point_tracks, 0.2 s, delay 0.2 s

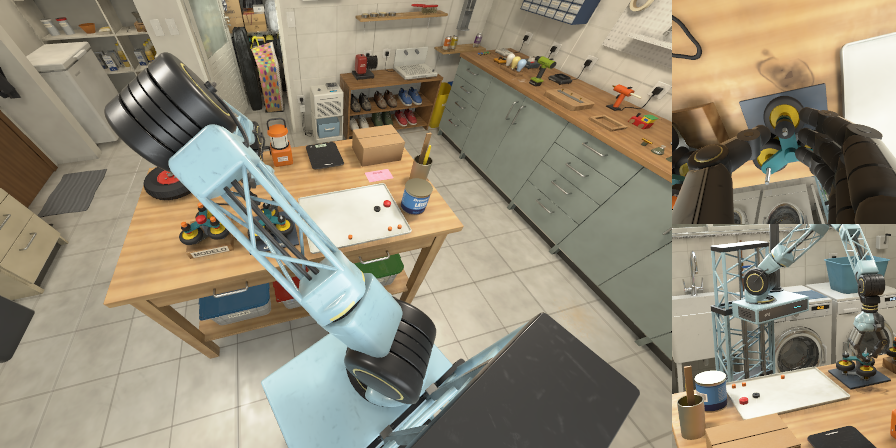R -275 -89 1001, 0 65 76, 100 0 -1, 37, tips 0 -31 176, 30 28 178, 0 30 178, -30 28 178. Camera 1710, 0 -65 -76
0: (256.6, 175.4, 0.910)
1: (256.5, 199.9, 1.001)
2: (271.2, 200.0, 1.001)
3: (0.000, -0.031, 0.176)
4: (0.030, 0.028, 0.178)
5: (0.000, 0.030, 0.178)
6: (-0.030, 0.028, 0.178)

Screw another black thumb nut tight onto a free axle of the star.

0: (256.7, 175.7, 0.909)
1: (257.5, 203.7, 0.987)
2: (270.0, 196.7, 1.013)
3: (0.000, -0.030, 0.176)
5: (0.000, 0.029, 0.178)
6: (-0.030, 0.028, 0.179)
